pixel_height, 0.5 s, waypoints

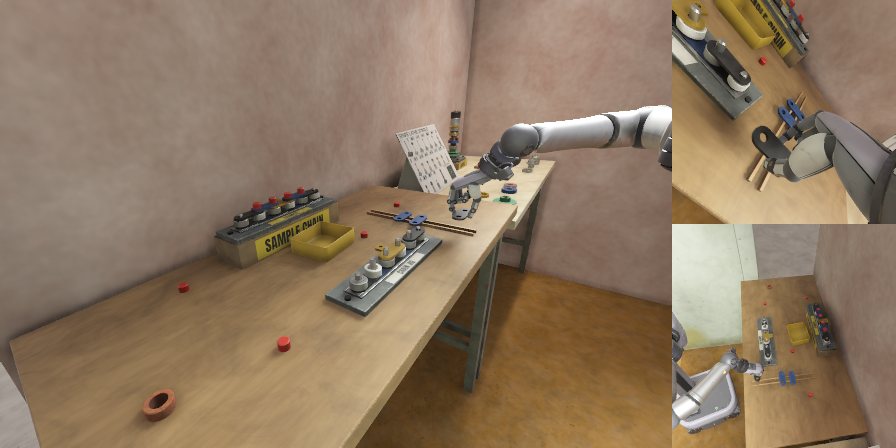R 301 276 714, 0 100 0, -77 0 64, 14, tips 13 21 104, 13 57 105, 6 36 54, -8 34 49. Base. Camera 340, -2 38 93, 100 6 0

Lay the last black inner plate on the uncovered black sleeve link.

R432217086500500500486t502520495i502482494m500500499r499501498 B500500500
